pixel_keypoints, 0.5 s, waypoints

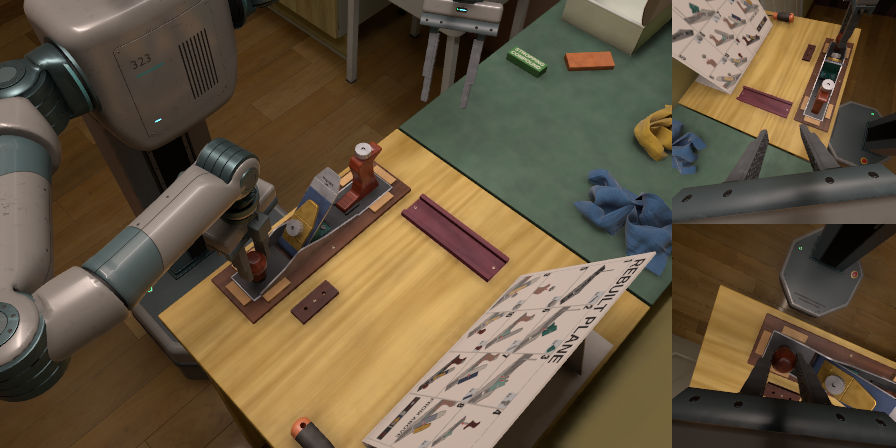R -142 68 1038, 3 56 83, 51 -72 47, 40. L 194 -227 1065, -12 88 45, -96 -21 17, 58. Base. Camera 959, -3 -55 -83

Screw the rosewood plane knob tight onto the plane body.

R408500501413555516424558486 L621207500 B500500500
